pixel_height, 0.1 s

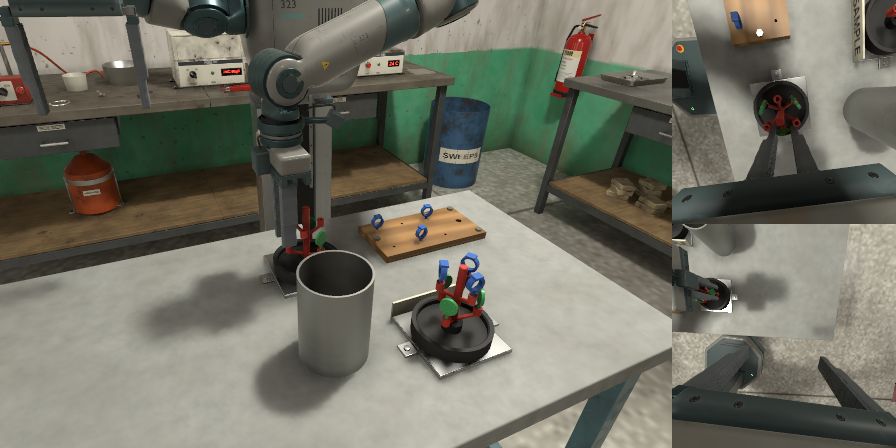R -356 183 654, 0 100 0, -95 0 -32, 128. L -77 395 631, 0 100 0, 41 0 -91, 24. Base. Camera 480, 1 51 86, 100 -2 0

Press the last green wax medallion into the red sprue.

R094101298500500500500 L284232088500500500517 B500500500
